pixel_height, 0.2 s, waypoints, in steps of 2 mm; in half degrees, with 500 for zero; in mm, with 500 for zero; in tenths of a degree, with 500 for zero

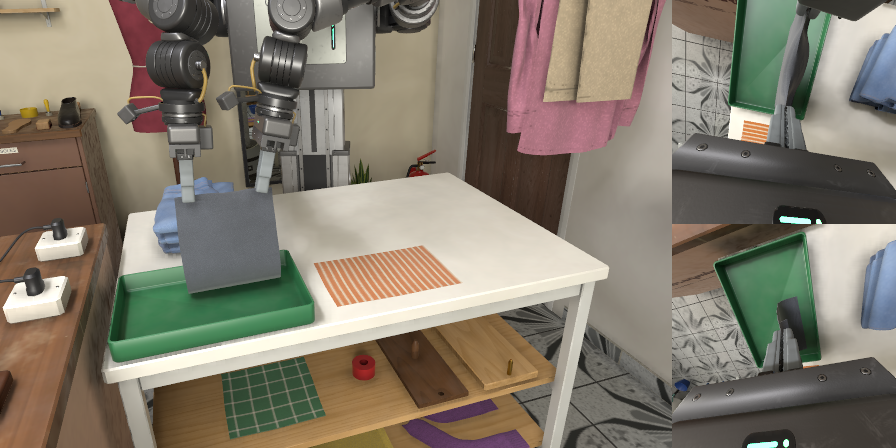R -256 290 791, -5 99 -9, -29 8 95, 2. L -137 289 827, -23 96 -14, -29 7 96, 2. Base. Camera 1313, -1 41 91, 100 2 0

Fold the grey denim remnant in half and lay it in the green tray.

R190214499499500500498 L265203499495500499498 B500500500
